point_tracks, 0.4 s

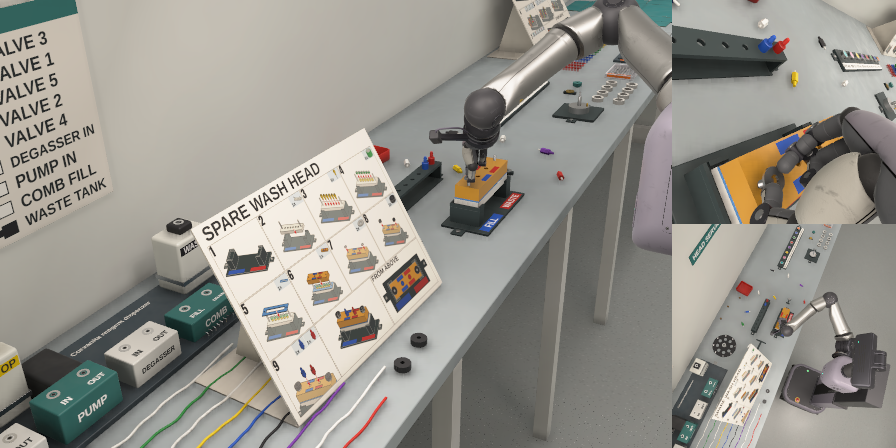R 261 -87 1492, 3 89 45, 11 -45 89, 5, tips 15 26 90, 15 50 92, 5 37 55, -9 35 49. Base. Camera 711, -5 -89 -45
0: (471.8, 119.8, 1.438)
1: (469.1, 181.2, 1.481)
2: (468.5, 176.0, 1.503)
3: (0.015, 0.026, 0.090)
4: (0.015, 0.050, 0.092)
5: (0.005, 0.037, 0.055)
6: (-0.009, 0.035, 0.049)
base: (0.000, 0.000, 0.000)

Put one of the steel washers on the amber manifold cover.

0: (472.8, 121.9, 1.440)
1: (469.5, 182.5, 1.485)
2: (469.1, 178.4, 1.503)
3: (0.015, 0.030, 0.089)
4: (0.016, 0.047, 0.090)
